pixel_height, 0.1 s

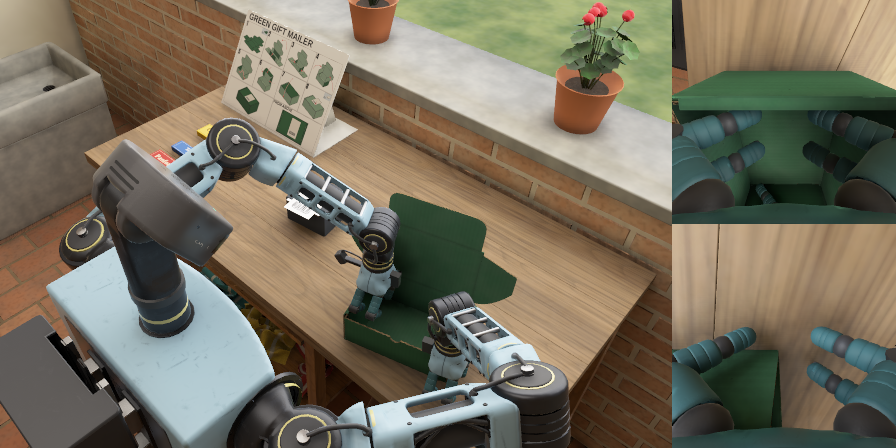R 216 1041 633, 8 100 -2, -47 2 -88, 43, tips 19 -30 114, 19 29 114, -19 29 113, -19 -29 114. L 77 989 790, 0 100 0, 47 0 88, 35, tips 19 26 110, 19 -25 110, -19 -25 109, -19 25 109. Base. Camera 1045, 0 69 72, 100 0 0

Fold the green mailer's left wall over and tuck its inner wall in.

R448386002500501500501t500500500i500500500m500501501r500500499 L373305056499500499502t499500500i500498502m500500500r500500500 B500500500
